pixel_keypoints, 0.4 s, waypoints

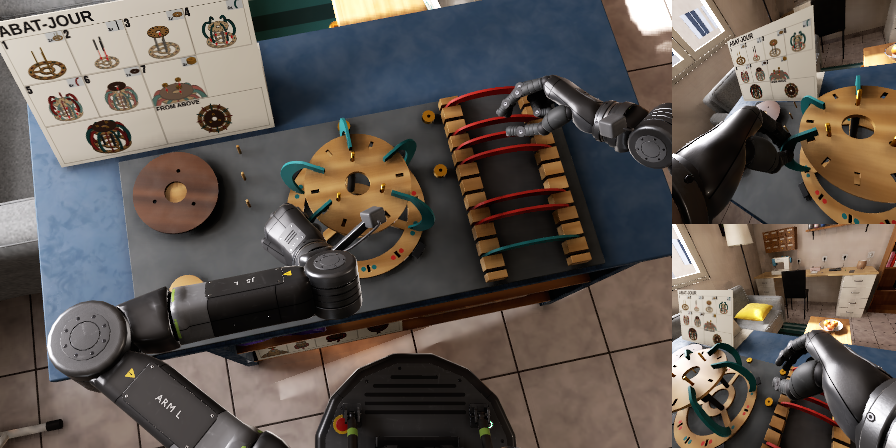R 276 -163 1005, -69 29 67, -24 -96 16, 16, tips 15 32 125, 24 63 126, 7 62 125, -10 41 66, -21 39 60. L -50 5 1031, 11 3 99, 76 64 -10, 0, tips 15 -38 124, 24 -51 126, 6 -54 126, -10 -43 56, -22 -42 51. Base. Camera 1165, -1 -27 -96

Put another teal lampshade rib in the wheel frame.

R744295500676362500669326500t500500500i500500500r500500499l500500500 L456501505474512504462497505t503483494i497509496m499508496r500500500l501500500 B500500500
